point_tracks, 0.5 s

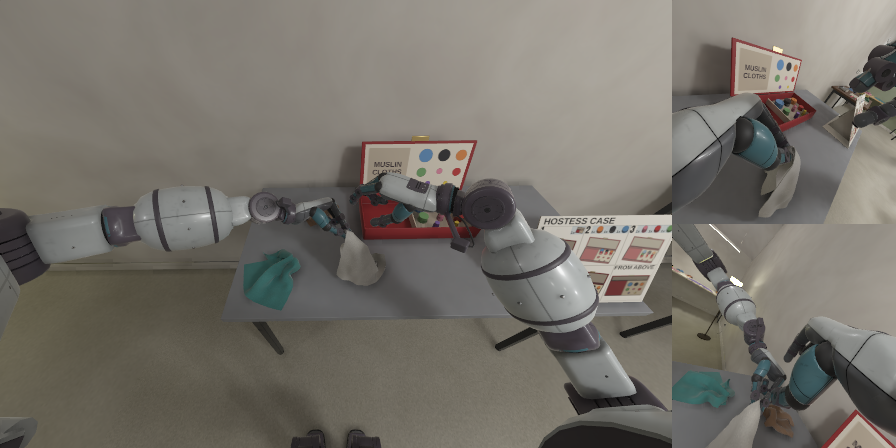R 75 -34 559, -53 32 79, -70 -68 -20, 35, tips 21 20 153, 21 96 154, 9 54 93. L 29 22 688, 73 66 17, -46 66 -59, 0, tips 20 -47 154, 25 -62 154, 9 -56 79. Base. Head 0 48. Camera 731, 0 -67 -74
0: (401.9, 188.4, 0.464)
1: (372.4, 217.1, 0.564)
2: (357.5, 201.8, 0.553)
3: (0.021, 0.020, 0.153)
4: (0.021, 0.096, 0.154)
5: (0.009, 0.054, 0.093)
10: (315.4, 203.7, 0.668)
11: (342.9, 232.5, 0.682)
12: (345.8, 228.0, 0.694)
13: (0.020, -0.047, 0.154)
14: (0.025, -0.062, 0.154)
15: (0.009, -0.056, 0.079)
base: (0.000, 0.000, 0.000)
head: (0.000, 0.837)

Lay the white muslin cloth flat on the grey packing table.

0: (401.0, 191.4, 0.470)
1: (372.1, 219.4, 0.570)
2: (357.1, 204.1, 0.559)
3: (0.021, 0.019, 0.153)
4: (0.021, 0.097, 0.154)
5: (0.009, 0.055, 0.092)
10: (313.4, 202.5, 0.664)
11: (341.1, 231.5, 0.678)
12: (344.1, 227.0, 0.690)
13: (0.024, -0.074, 0.143)
14: (0.031, -0.037, 0.143)
head: (0.002, 0.836)
